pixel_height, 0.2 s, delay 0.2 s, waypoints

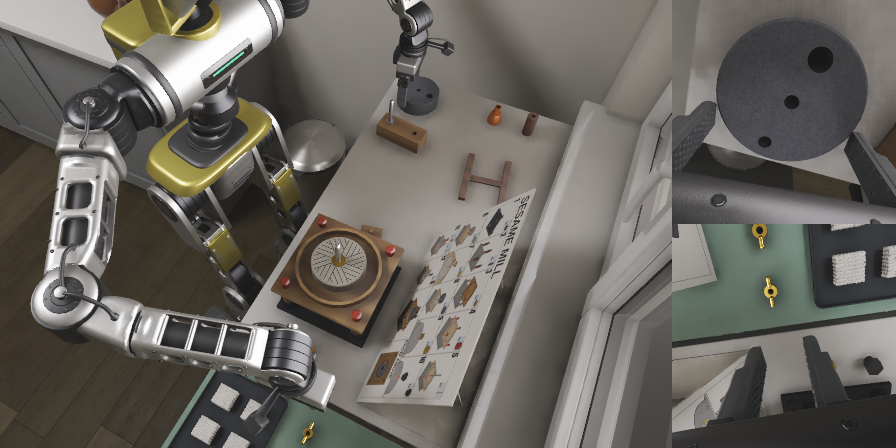R -87 881 220, 0 100 0, -92 0 39, 33. L 159 990 1048, 0 100 0, -37 0 -93, 110. Base. Camera 1033, -3 85 53, 100 3 0

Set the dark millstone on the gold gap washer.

R301396152500498500500 L413092027500500500500 B500500500
